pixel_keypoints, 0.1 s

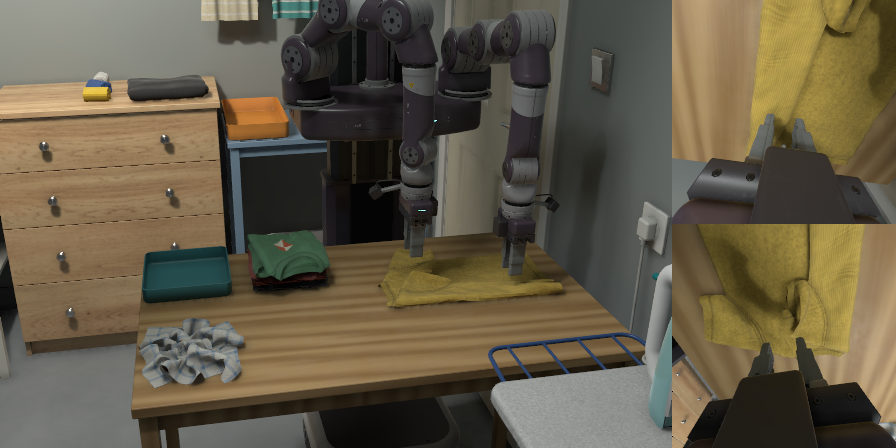R 172 52 1732, -1 92 39, 19 38 -90, 34. L 384 92 1705, 0 92 39, -19 -38 91, 28. Base. Camera 792, -1 -92 -38

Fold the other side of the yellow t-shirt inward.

R578458500 L684479510675547512685562509 B500500500
